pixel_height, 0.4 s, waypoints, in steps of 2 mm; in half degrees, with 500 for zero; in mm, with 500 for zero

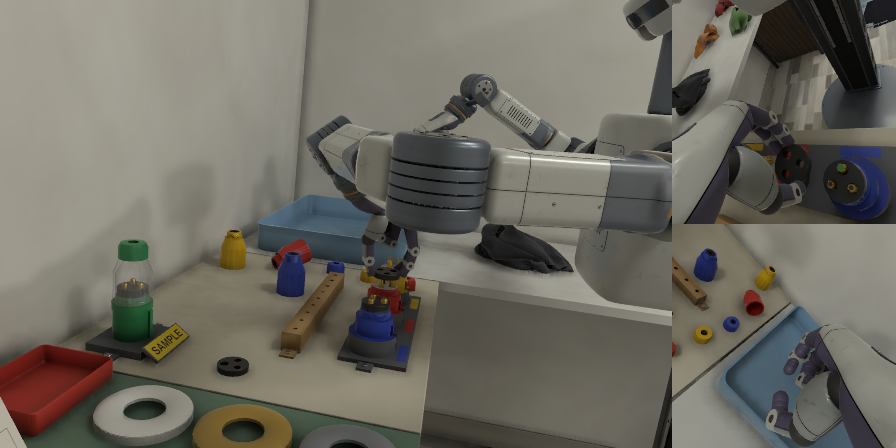R 230 137 1354, -1 100 0, -100 -1 -6, 10, tips 17 29 106, 18 65 108, 7 44 74, -10 40 66, -21 40 59. L 110 261 889, 1 100 1, -93 1 -36, 38, tips 15 -18 124, 24 -71 125, 6 -71 125, -10 -42 56, -22 -42 51. Camera 1171, 2 21 98, 100 -9 0

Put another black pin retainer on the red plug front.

R425166517500500500500t500500500i500500500m500500499r500500500l499500500 L388259453500562501485t502478496i499512497m499511496r500500500l500500500
